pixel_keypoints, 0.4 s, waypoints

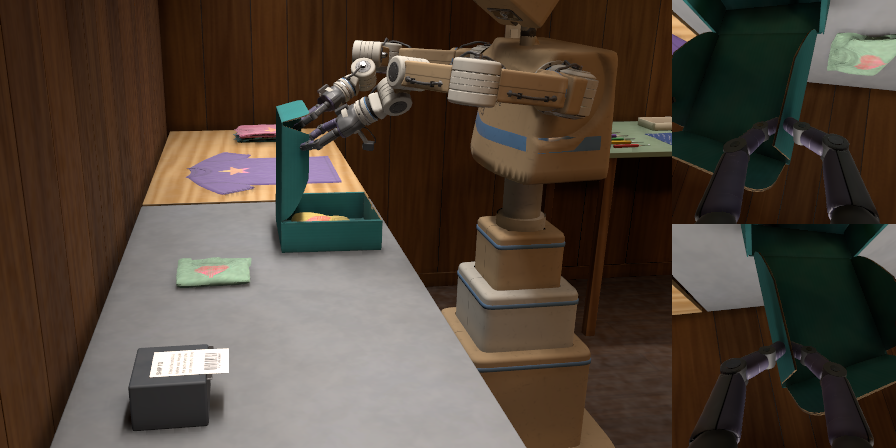R -101 -251 1923, -74 62 -25, 35 4 -94, 0, tips 0 -6 145, 0 9 146. L -69 -183 1714, -84 41 36, -9 54 -83, 0, tips 0 7 145, 0 -8 147. Base. Camera 628, 0 -95 -32

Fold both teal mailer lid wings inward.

R499319500462359501466358497t500511495i500483491 L518350504473387504474381504t500489495i500517491 B500500500
